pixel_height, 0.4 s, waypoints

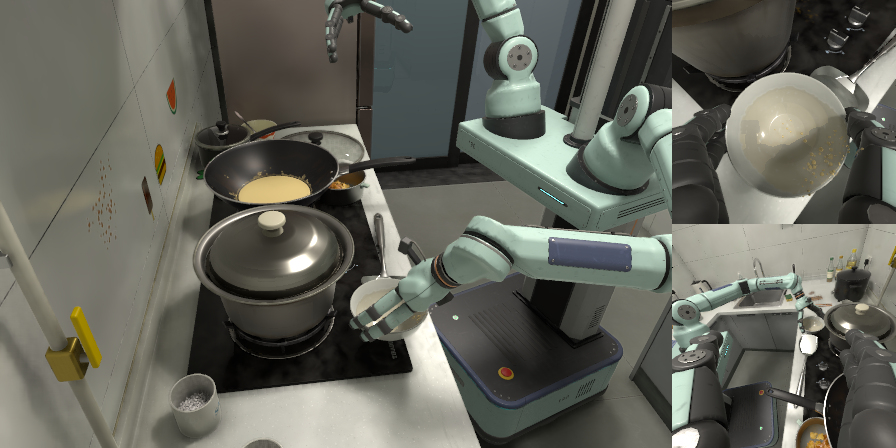R 71 302 1171, 33 40 -86, -94 22 -26, 152, tips 0 -92 177, 15 90 178, -15 90 178. L 90 676 688, -47 79 39, 63 -1 78, 138, tips 0 86 176, 15 -76 178, -15 -74 178. Camera 770, -1 58 82, 100 1 0

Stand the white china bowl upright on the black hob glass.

R367037468 L378320059499499501485t500466506i500529502m500526502
